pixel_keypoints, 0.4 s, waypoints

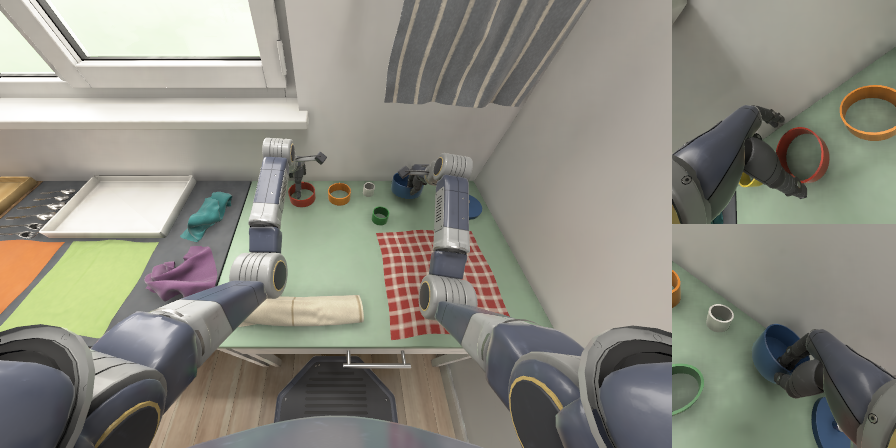R 262 -115 771, 0 54 84, 0 -84 54, 0, tips 16 40 124, 23 51 125, 7 52 125, -10 42 56, -22 42 51. L -126 -144 792, 0 61 80, 0 80 -61, 96, tips 15 12 123, 24 -106 124, 7 -107 125, -10 -40 66, -21 -39 60. Base. Head 0 53. Camera 1419, 0 -60 -80

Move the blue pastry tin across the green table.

R588406468577450474575439480t504530485i496484492m497484490r500500500l501499501 Lt500500500i500499500m500500500r500500500l500500500 B500500500
